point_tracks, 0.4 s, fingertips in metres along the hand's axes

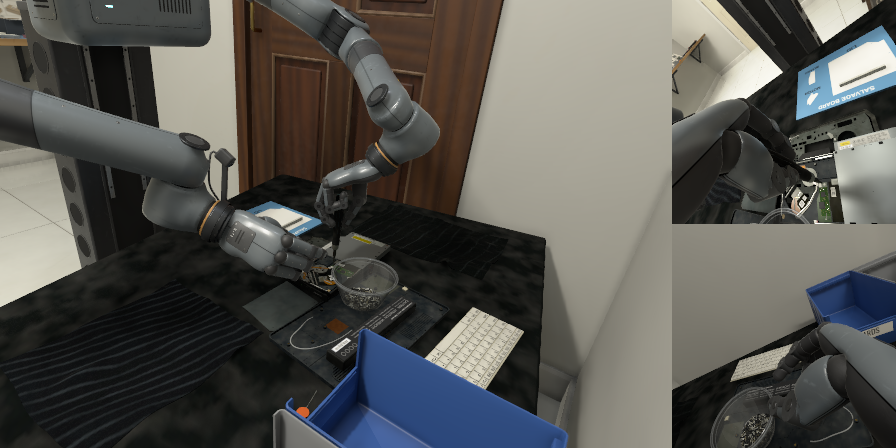R -39 45 640, 69 28 67, 55 39 -73, 8, tips 16 29 123, 25 64 125, 6 44 75, -13 40 67. L 6 -9 793, -14 91 39, 98 19 -10, 8, tips 17 -34 123, 25 -58 124, 6 -59 124, -14 -43 56. Base. Camera 960, 7 -90 -44
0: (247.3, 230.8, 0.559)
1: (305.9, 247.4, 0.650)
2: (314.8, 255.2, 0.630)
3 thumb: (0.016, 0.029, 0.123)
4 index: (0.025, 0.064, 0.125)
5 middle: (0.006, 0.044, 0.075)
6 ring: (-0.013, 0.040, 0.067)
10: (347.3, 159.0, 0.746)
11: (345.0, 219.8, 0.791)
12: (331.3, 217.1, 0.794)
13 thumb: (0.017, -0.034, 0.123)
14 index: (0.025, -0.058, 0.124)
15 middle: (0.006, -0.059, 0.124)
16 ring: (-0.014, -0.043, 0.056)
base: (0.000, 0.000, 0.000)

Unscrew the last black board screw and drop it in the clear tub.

0: (247.2, 230.8, 0.559)
1: (305.8, 247.3, 0.650)
2: (314.7, 255.1, 0.630)
3 thumb: (0.017, 0.029, 0.124)
4 index: (0.025, 0.063, 0.125)
10: (349.3, 160.4, 0.738)
11: (341.2, 221.0, 0.784)
12: (336.5, 216.4, 0.799)
13 thumb: (0.021, -0.070, 0.105)
14 index: (0.023, -0.040, 0.116)
15 middle: (0.006, -0.040, 0.113)
16 ring: (-0.013, -0.042, 0.057)
